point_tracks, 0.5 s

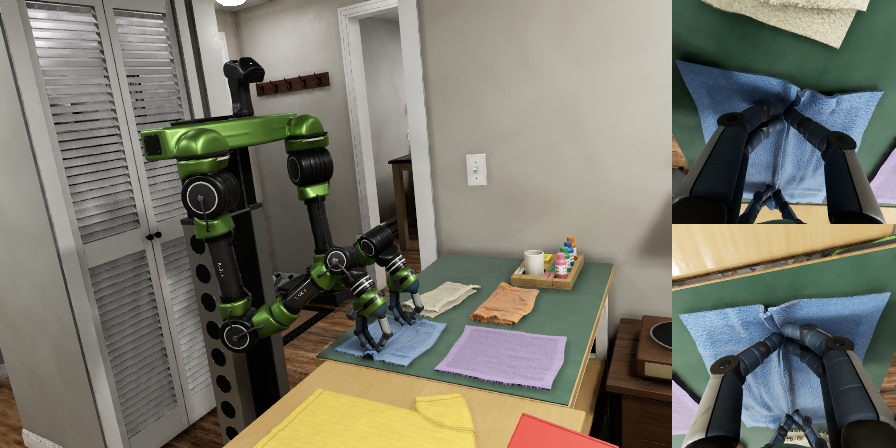R 99 309 1316, 12 97 22, -80 -3 61, 0, tips 0 -9 145, 12 7 146, -12 7 147. L 198 267 1449, 12 97 21, 82 2 -57, 0, tips 0 9 145, 12 -6 147, -12 -6 147. Base. Camera 1437, -12 -97 -22
0: (368.7, 300.7, 1.291)
1: (377.3, 345.7, 1.310)
2: (370.6, 344.3, 1.323)
3: (0.000, -0.009, 0.145)
4: (0.012, 0.007, 0.146)
5: (-0.012, 0.007, 0.147)
10: (401.8, 277.9, 1.424)
11: (409.2, 319.0, 1.444)
12: (402.7, 318.1, 1.455)
13: (0.000, 0.009, 0.145)
14: (0.012, -0.006, 0.147)
15: (-0.012, -0.006, 0.147)
base: (0.000, 0.000, 0.000)

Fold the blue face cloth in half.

0: (368.1, 288.4, 1.282)
1: (376.7, 333.9, 1.302)
2: (370.0, 332.6, 1.314)
3: (0.000, 0.009, 0.135)
4: (0.012, -0.009, 0.138)
5: (-0.012, -0.011, 0.138)
10: (402.0, 266.7, 1.415)
11: (409.4, 308.2, 1.435)
12: (402.9, 307.4, 1.446)
13: (0.000, -0.012, 0.133)
14: (0.012, 0.013, 0.138)
15: (-0.012, 0.012, 0.138)
